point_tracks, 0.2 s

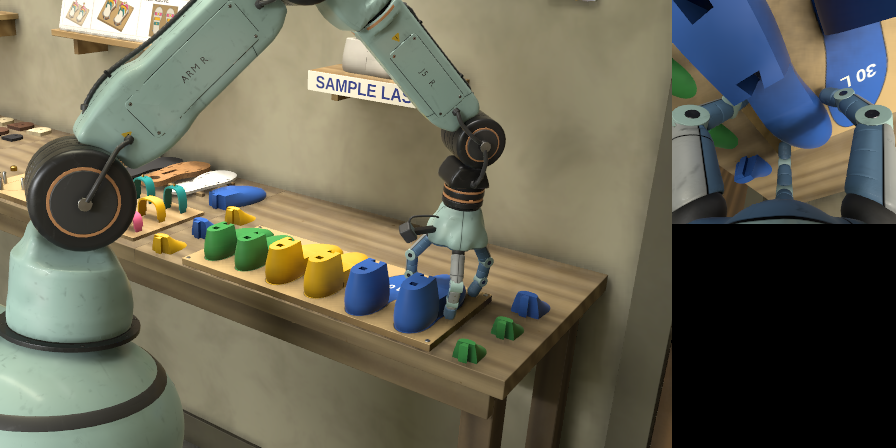R 170 107 1219, -9 92 39, 3 -39 92, 87, tips 0 -51 146, 46 26 147, -43 26 146. Base. Camera 552, 3 -94 -35
0: (457.7, 221.1, 1.172)
1: (449.3, 310.1, 1.169)
2: (442.8, 277.2, 1.268)
3: (0.000, -0.051, 0.146)
4: (0.046, 0.026, 0.147)
5: (-0.043, 0.026, 0.146)
base: (0.000, 0.000, 0.000)

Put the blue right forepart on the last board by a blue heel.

0: (458.4, 219.2, 1.169)
1: (449.8, 308.9, 1.165)
2: (443.0, 274.9, 1.267)
3: (0.000, -0.052, 0.146)
4: (0.045, 0.026, 0.147)
5: (-0.047, 0.028, 0.146)
